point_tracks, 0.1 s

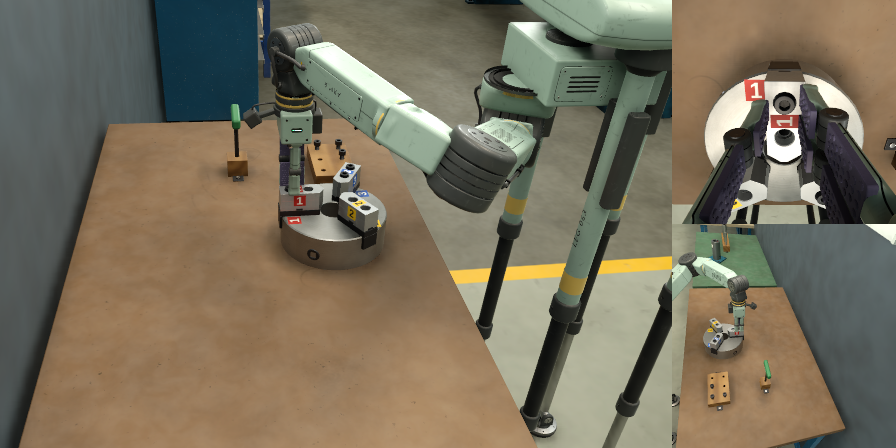R -78 -78 1173, -5 83 55, -17 -55 82, 26. Base. Camera 1544, 5 -83 -55
0: (293.0, 118.8, 1.106)
1: (293.5, 186.4, 1.154)
2: (290.6, 173.6, 1.192)
base: (0.000, 0.000, 0.000)

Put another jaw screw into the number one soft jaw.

0: (294.8, 112.5, 1.106)
1: (295.1, 180.4, 1.154)
2: (292.2, 167.8, 1.192)
